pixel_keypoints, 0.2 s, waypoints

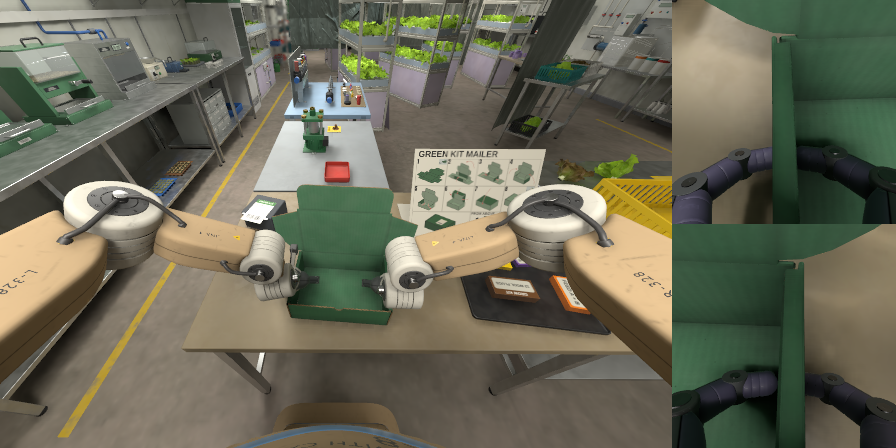R 137 175 658, 5 20 98, 100 5 -6, 9, tips 0 -13 129, 0 12 131. L -108 162 670, 4 21 98, 100 5 -5, 8, tips 0 15 130, 0 -10 132. Base. Head 0 44. Camera 596, 0 -72 -70

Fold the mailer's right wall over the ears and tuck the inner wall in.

R554591479536583485554585484t500490501i500511499 L453580480472577483454576485t500508501i500485499 B500501500 E499500
